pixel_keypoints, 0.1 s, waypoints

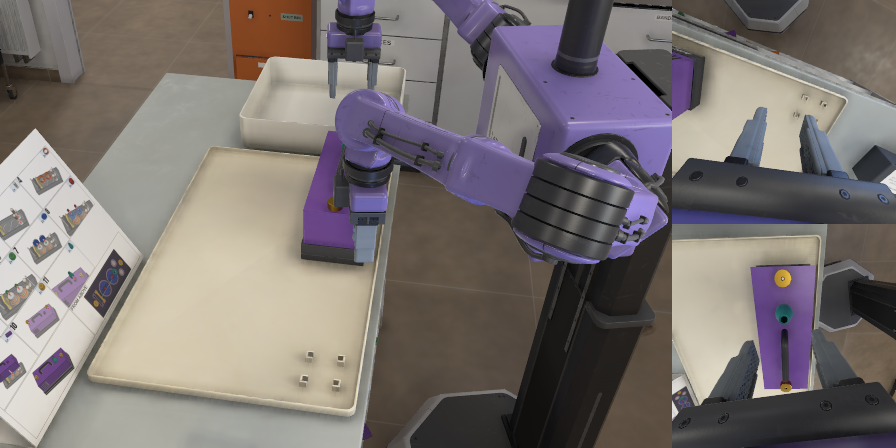R 29 -252 1328, -3 79 62, 100 1 2, 60. L 41 29 1057, -2 79 62, 3 62 -79, 39. Base. Camera 1742, 2 -79 -62

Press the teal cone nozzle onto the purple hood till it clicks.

R517200495493291496536292495 L530429500 B500500500
